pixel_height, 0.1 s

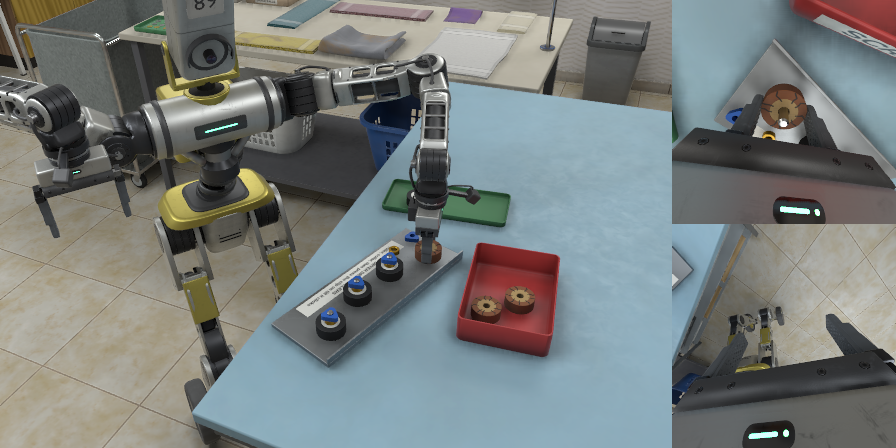R -452 610 885, 0 100 0, -89 0 -45, 110. L 160 848 1069, 0 100 0, -24 0 -97, 56. Base. Camera 891, -3 59 81, 100 5 0

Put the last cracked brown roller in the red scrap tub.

R090218282 L428244052500500500490 B500500500
